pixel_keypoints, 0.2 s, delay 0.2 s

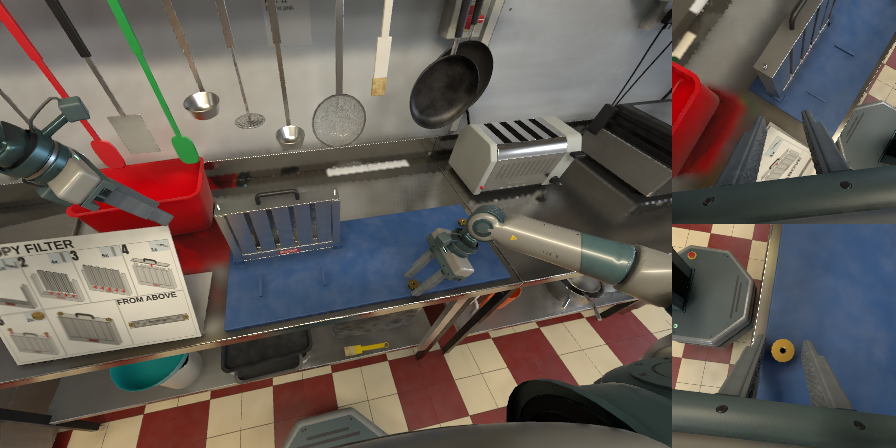R 217 166 752, -45 65 61, -19 -74 65, 46. L -351 -24 523, 28 35 89, 78 46 -43, 46. Base. Head -12 49. Camera 707, 0 -66 -75

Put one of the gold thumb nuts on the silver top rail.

R605550499577591519574581481 L254435500329492500313469500 B500500500 E501500
